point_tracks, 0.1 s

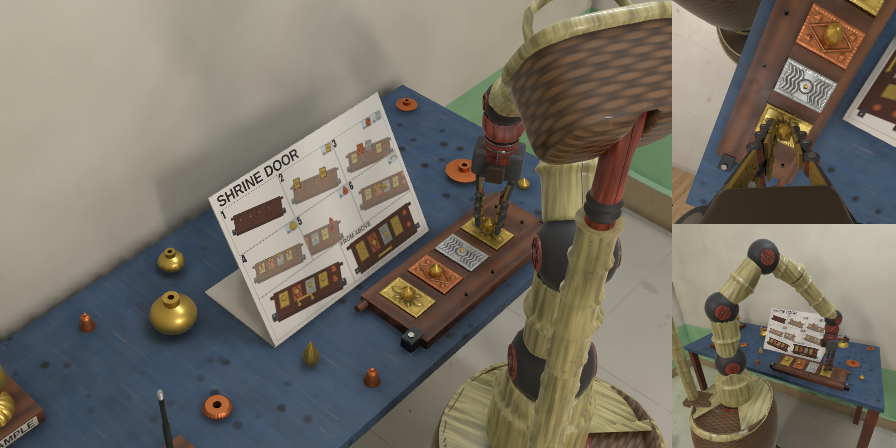R 297 -11 1997, -1 73 68, -97 -18 18, 24. Base. Camera 1422, 1 -73 -69
0: (495.5, 169.8, 1.916)
1: (499.5, 219.4, 1.993)
2: (477.0, 215.2, 2.001)
base: (0.000, 0.000, 0.000)

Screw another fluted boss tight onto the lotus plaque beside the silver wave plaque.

0: (495.0, 171.7, 1.919)
1: (496.6, 220.6, 1.998)
2: (479.1, 217.4, 2.004)
